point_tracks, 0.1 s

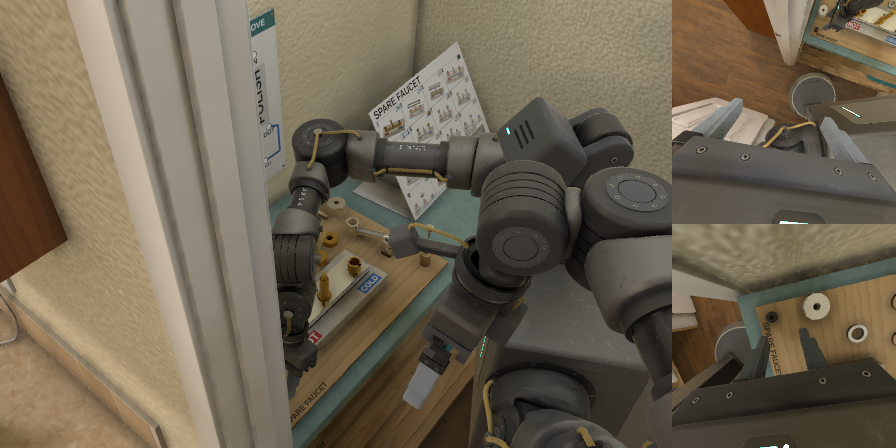R -104 296 1207, -16 84 53, -78 -43 46, 42. L 112 138 686, -20 69 69, 55 -51 67, 110. Base. Camera 1129, 0 -72 -69
0: (286.2, 335.3, 1.144)
1: (291.0, 393.1, 1.193)
2: (266.3, 374.8, 1.221)
10: (483.1, 283.3, 0.603)
11: (467.5, 317.7, 0.730)
12: (412.7, 397.5, 0.643)
base: (0.000, 0.000, 0.000)

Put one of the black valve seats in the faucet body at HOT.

0: (282.1, 356.2, 1.133)
1: (286.9, 413.7, 1.182)
2: (262.2, 394.6, 1.211)
10: (483.3, 283.5, 0.603)
11: (467.7, 317.8, 0.730)
12: (412.9, 397.7, 0.643)
